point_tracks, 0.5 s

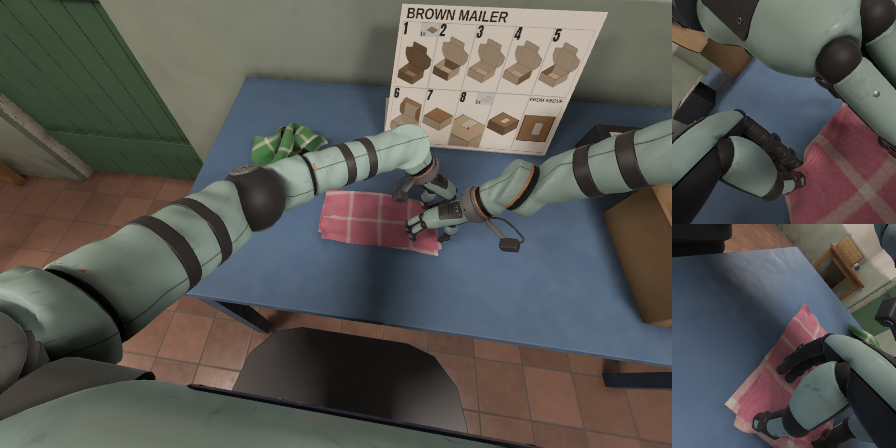R 196 28 592, 2 49 87, -99 -13 9, 46, tips 13 10 105, 18 68 106, 3 68 105. L 224 -35 644, 2 48 87, -99 -12 8, 0, tips 13 -28 104, 19 -38 104, 4 -41 105. Base. Head 9 54. Camera 562, -2 -49 -87
0: (445.4, 205.8, 0.487)
1: (442.4, 238.2, 0.589)
2: (411.2, 234.2, 0.595)
3: (0.013, 0.010, 0.105)
4: (0.018, 0.068, 0.106)
5: (0.003, 0.068, 0.105)
10: (449.1, 175.1, 0.539)
11: (427.0, 207.5, 0.645)
12: (435.8, 208.5, 0.643)
13: (0.013, -0.028, 0.104)
14: (0.019, -0.038, 0.104)
15: (0.004, -0.041, 0.105)
base: (0.000, 0.000, 0.000)
head: (0.149, 0.948)

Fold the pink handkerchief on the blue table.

0: (442.9, 210.2, 0.502)
1: (440.5, 241.1, 0.604)
2: (409.9, 237.1, 0.609)
5: (0.004, 0.068, 0.105)
10: (448.5, 176.0, 0.542)
11: (426.7, 208.2, 0.647)
12: (435.5, 209.2, 0.646)
13: (0.013, -0.037, 0.102)
14: (0.017, -0.032, 0.101)
15: (0.004, -0.038, 0.103)
